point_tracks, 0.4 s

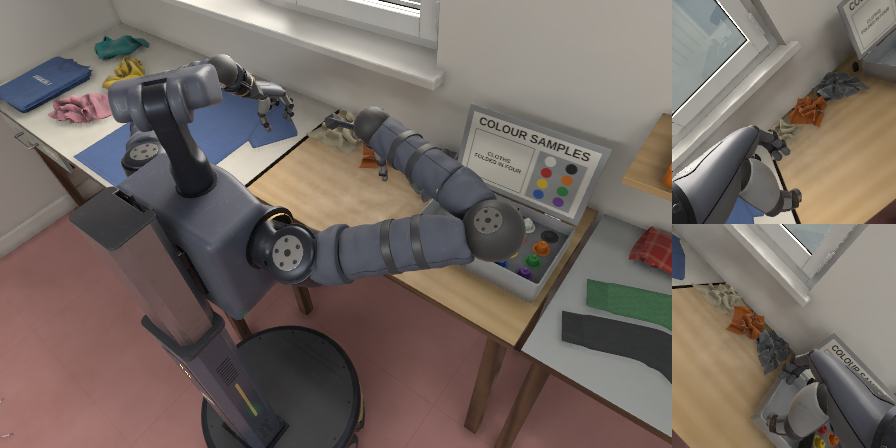R 127 -134 1098, 11 66 74, 46 -70 55, 49, tips 15 15 124, 24 79 125, 6 79 125, -10 40 66, -21 39 59. L -156 -277 1266, 11 66 74, -73 56 -39, 49, tips 15 -15 125, 24 -79 126, 6 -79 126, -10 -40 66, -22 -39 60. Base. Camera 1006, -11 -66 -75
0: (387.8, 123.7, 1.009)
1: (383.4, 175.2, 1.079)
2: (395.2, 156.4, 1.117)
3: (0.015, 0.015, 0.124)
4: (0.024, 0.079, 0.125)
5: (0.006, 0.079, 0.125)
6: (-0.010, 0.040, 0.066)
7: (-0.021, 0.039, 0.059)
10: (267.1, 80.6, 1.177)
11: (266.8, 126.3, 1.252)
12: (286.8, 114.0, 1.279)
13: (0.015, -0.015, 0.125)
14: (0.024, -0.079, 0.126)
15: (0.006, -0.079, 0.126)
16: (-0.010, -0.040, 0.066)
17: (-0.022, -0.039, 0.060)
base: (0.000, 0.000, 0.000)

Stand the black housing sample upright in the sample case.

0: (388.8, 123.5, 1.053)
1: (387.5, 174.2, 1.117)
2: (401.4, 158.0, 1.151)
3: (0.015, 0.016, 0.124)
5: (0.006, 0.078, 0.125)
7: (-0.021, 0.039, 0.058)
10: (267.2, 80.6, 1.177)
11: (266.9, 126.3, 1.252)
12: (286.8, 114.0, 1.279)
15: (0.006, -0.078, 0.126)
17: (-0.021, -0.039, 0.060)
base: (0.000, 0.000, -0.001)
